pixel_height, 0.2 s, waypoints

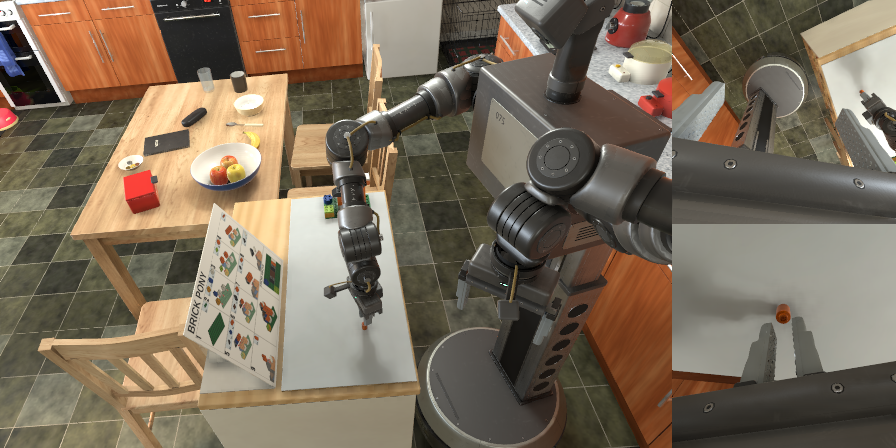R -5 1020 697, 0 100 0, -39 0 92, 17. L 204 616 409, 0 100 0, -82 0 57, 110. Base. Camera 1078, -6 69 72, 100 8 0

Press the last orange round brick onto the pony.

R365317054 L499316462 B500500500
